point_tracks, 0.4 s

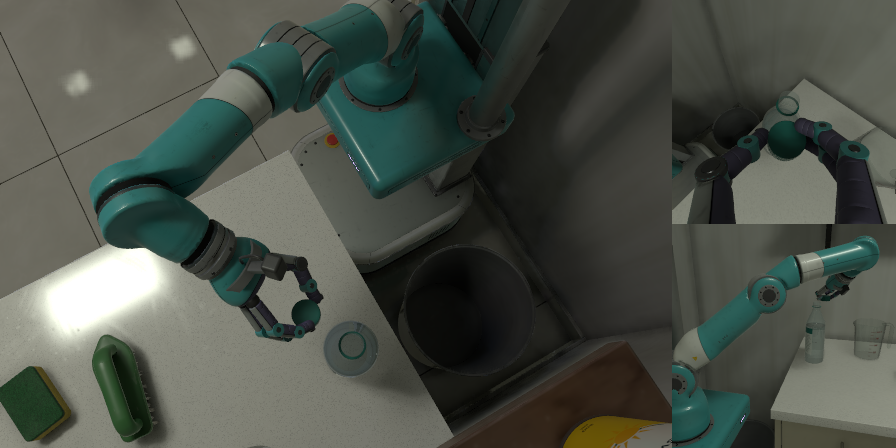R -35 100 687, 70 53 48, -36 84 -40, 25, tips 0 -20 122, 10 16 122, -10 22 123. Camera 955, 0 -26 -97
0: (222.5, 258.3, 0.629)
1: (312.1, 292.8, 0.696)
2: (297.6, 327.6, 0.678)
3: (0.000, -0.020, 0.122)
4: (0.010, 0.016, 0.122)
5: (-0.010, 0.022, 0.123)

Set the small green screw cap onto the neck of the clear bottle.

0: (233.8, 265.3, 0.627)
1: (320.2, 304.9, 0.691)
2: (310.8, 328.2, 0.679)
3: (0.000, -0.016, 0.121)
5: (-0.010, 0.016, 0.122)
